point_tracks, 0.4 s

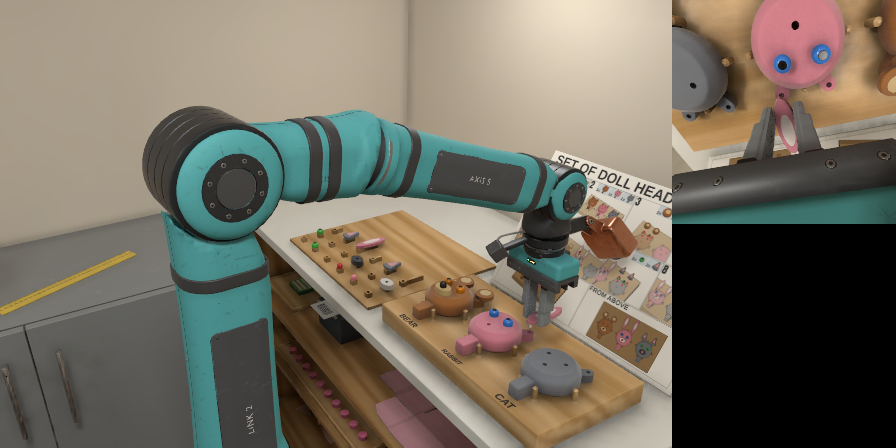R 335 151 1042, 3 91 41, -47 -35 81, 22. Base. Camera 666, -3 -91 -41
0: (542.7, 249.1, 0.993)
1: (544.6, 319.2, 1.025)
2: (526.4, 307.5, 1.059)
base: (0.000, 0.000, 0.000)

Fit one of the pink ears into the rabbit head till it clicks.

0: (541.7, 258.1, 0.999)
1: (542.1, 326.6, 1.034)
2: (526.9, 316.6, 1.063)
